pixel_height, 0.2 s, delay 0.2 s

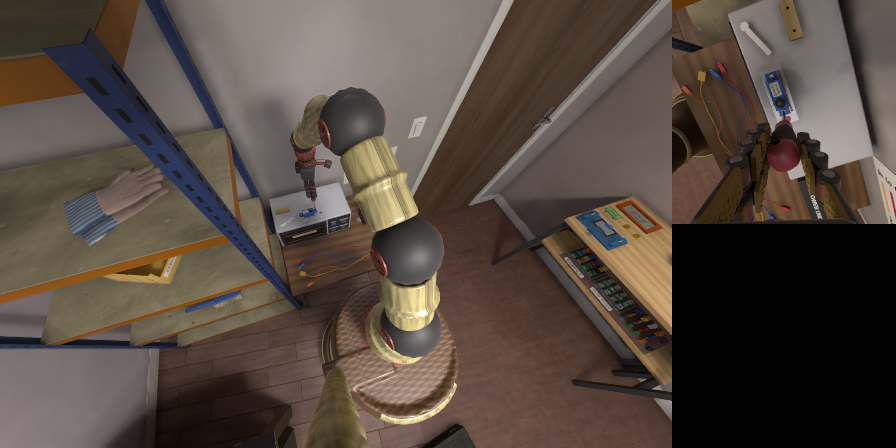R -105 801 613, 2 100 0, -2 0 100, 29. Base. Camera 1004, 0 88 48, 100 0 0

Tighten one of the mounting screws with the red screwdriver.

R311190200501600500491 B500500500
